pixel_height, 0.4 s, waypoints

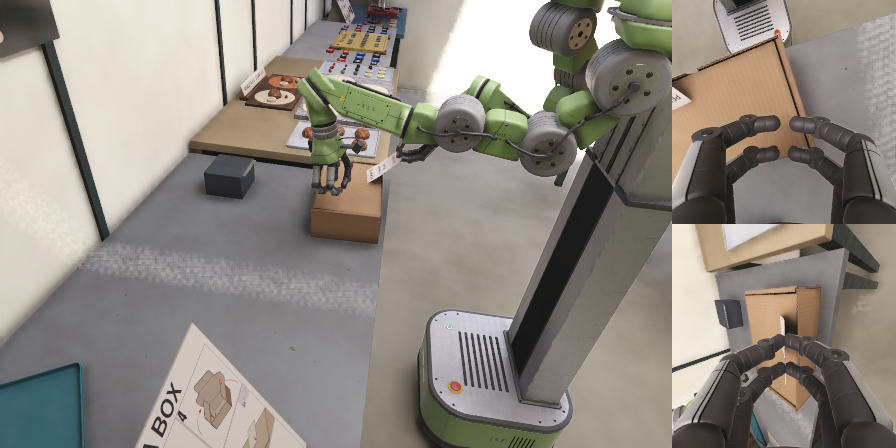R 216 533 1098, -69 72 7, 72 69 -8, 0, tips 19 -5 146, 18 7 147, -18 7 146, -18 -5 146. L 36 567 936, 22 98 -2, -43 8 -90, 8, tips 18 12 130, 18 -12 130, -18 -12 130, -18 12 131. Base. Camera 697, 4 58 81, 100 -7 0

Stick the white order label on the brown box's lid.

R400147181505504506500t500509496i500486493m500489495r500513494 L334189130t500500500i500500500m500500500r500500500 B500500500
